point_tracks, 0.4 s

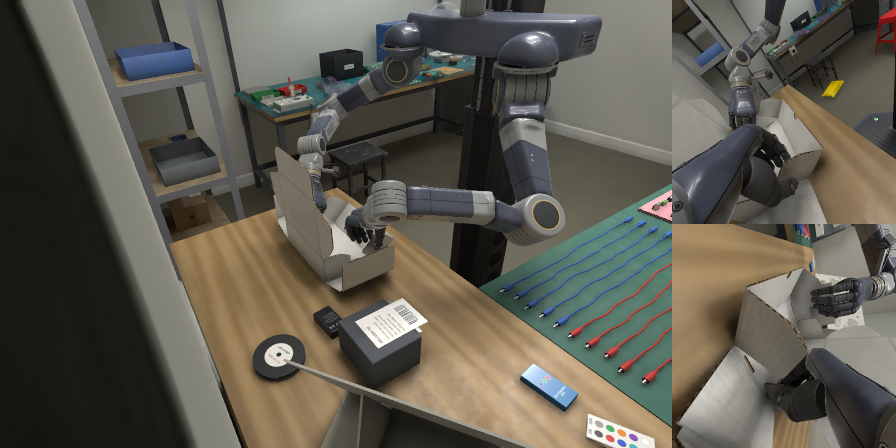R -90 5 1130, -44 87 20, 54 44 -72, 0, tips 15 41 124, 21 53 126, 4 51 124, -12 51 121, -28 49 108. L 91 42 971, 12 74 66, 42 56 -71, 23, tips 15 -28 124, 20 -66 125, 4 -66 125, -12 -66 122, -27 -68 109. Base. Camera 637, -7 -84 -54
0: (321.6, 187.5, 1.105)
1: (301.8, 223.3, 1.137)
2: (305.2, 226.4, 1.122)
3: (0.015, 0.041, 0.124)
4: (0.021, 0.053, 0.126)
5: (0.004, 0.051, 0.124)
6: (-0.012, 0.051, 0.121)
7: (-0.028, 0.049, 0.108)
10: (368.9, 202.1, 0.892)
11: (376.1, 245.1, 0.956)
12: (367.6, 234.8, 0.986)
13: (0.015, -0.028, 0.124)
14: (0.020, -0.066, 0.125)
15: (0.004, -0.066, 0.125)
16: (-0.012, -0.066, 0.122)
17: (-0.027, -0.068, 0.109)
base: (0.000, 0.000, 0.000)

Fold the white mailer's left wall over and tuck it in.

0: (321.3, 188.5, 1.107)
1: (301.8, 224.2, 1.139)
2: (305.1, 227.3, 1.125)
3: (0.023, 0.079, 0.101)
4: (0.019, 0.025, 0.110)
5: (0.005, 0.043, 0.120)
6: (-0.012, 0.049, 0.121)
7: (-0.028, 0.047, 0.108)
10: (368.8, 202.2, 0.892)
11: (374.8, 243.8, 0.960)
12: (368.6, 236.3, 0.982)
13: (0.015, -0.035, 0.124)
14: (0.021, -0.062, 0.125)
15: (0.004, -0.058, 0.125)
16: (-0.012, -0.058, 0.122)
17: (-0.028, -0.062, 0.109)
